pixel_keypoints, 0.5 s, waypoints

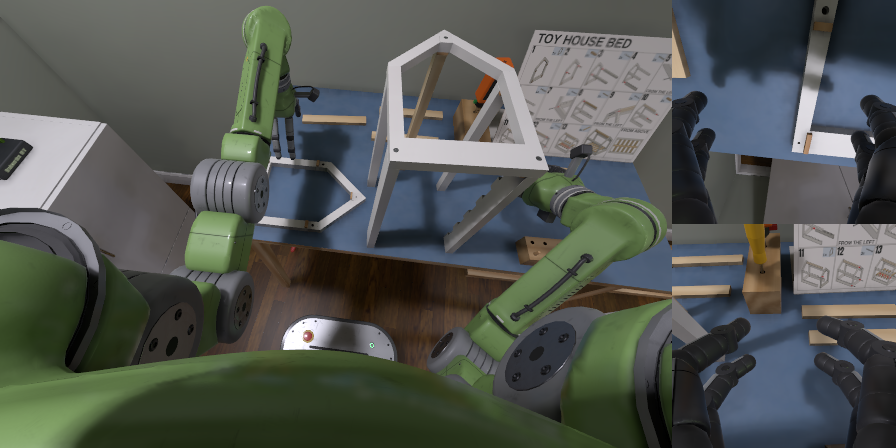R 419 -111 596, 11 -47 88, 99 12 -6, 55, tips 19 -36 147, 18 36 147, -18 36 147, -18 -35 146. L -129 -247 725, 0 41 91, -4 91 -41, 126, tips 19 73 147, 18 -73 146, -18 -73 146, -18 73 147. Base. Camera 641, 0 -44 -90

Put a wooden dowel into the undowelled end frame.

R719453506667420505705427505t500500500i500500500m500500500r500500500 L445306503450394503456333503t500500500i500500501m500500501r500500500 B480518500
